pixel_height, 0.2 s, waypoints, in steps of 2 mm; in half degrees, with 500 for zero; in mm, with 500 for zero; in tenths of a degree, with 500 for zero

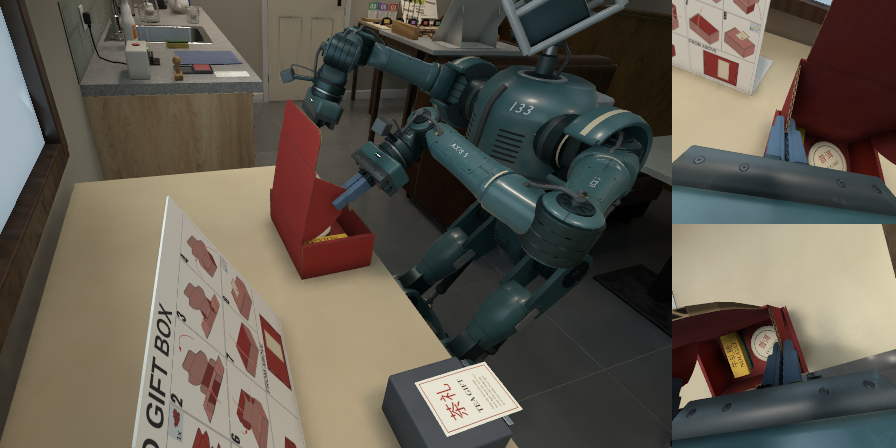R -42 355 835, -31 95 -10, -26 1 96, 2. L 34 374 651, -73 60 -34, -43 -1 90, 2. Base. Camera 1334, 4 54 84, 100 -8 0

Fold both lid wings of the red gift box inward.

R317166467481503550498 L349217459481498551498 B500500500
